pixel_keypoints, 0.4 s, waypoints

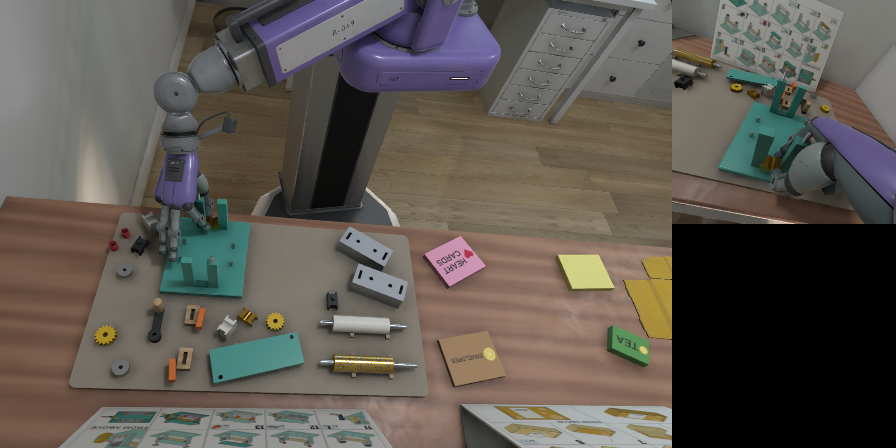R -246 -12 851, 15 57 81, -22 82 -53, 54, tips 17 38 122, 24 64 123, 4 150 97, -18 141 93, -17 29 64. Base. Camera 766, 18 -57 -81

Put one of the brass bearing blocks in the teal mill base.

R341427500378460506359520494t512480500i500508500m500500500r500500501l500500500
